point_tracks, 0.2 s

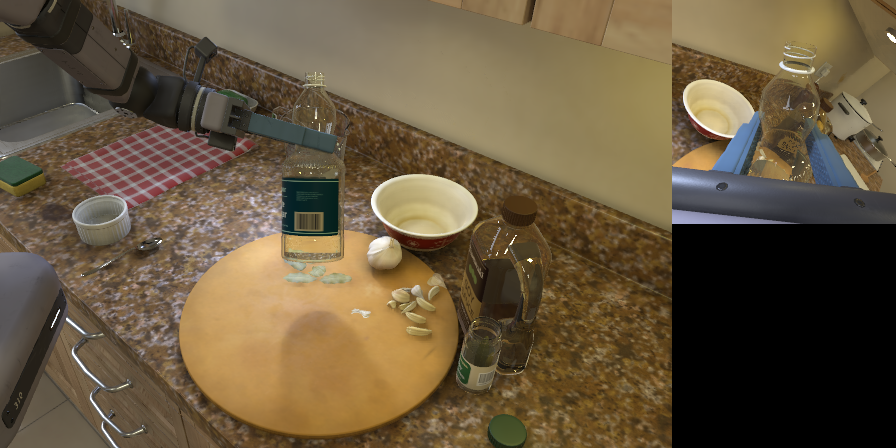R -15 -114 844, 96 25 10, 7 11 -99, 53. Camera 655, 1 -79 -61
0: (241.6, 120.1, 0.832)
1: (323.3, 143.3, 0.880)
2: (326.1, 141.9, 0.808)

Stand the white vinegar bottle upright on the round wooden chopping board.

0: (234.2, 129.2, 0.812)
1: (319.9, 153.2, 0.846)
2: (317.0, 157.7, 0.784)
